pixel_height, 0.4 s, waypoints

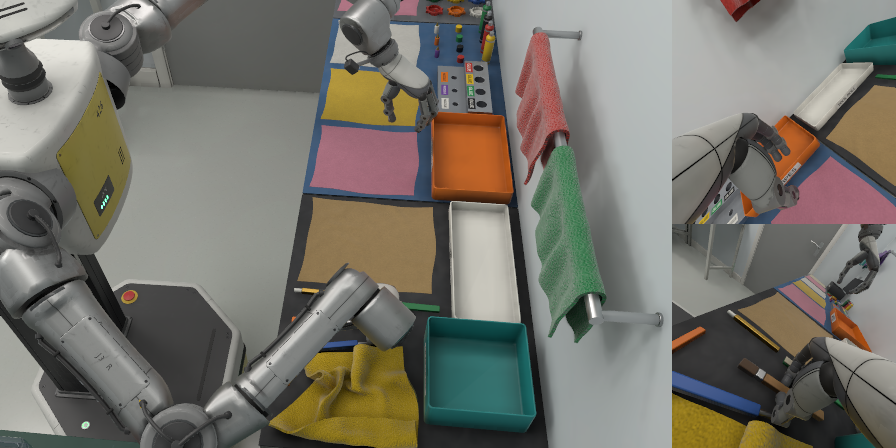R 63 1033 608, -1 100 0, 7 0 100, 1, tips 18 39 122, 19 64 123, 7 48 73, -11 44 64. L 147 883 1029, 0 100 0, -94 0 35, 44, tips 14 -20 134, 25 -81 135, 6 -81 135, -11 -82 131. Base. Camera 1036, 0 77 64, 100 0 0

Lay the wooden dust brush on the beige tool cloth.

R370323017500500500499t501504499i501496499m500500497r500502498 L405120153500500500501t500500500i500500500m500500500r500501500 B500500500
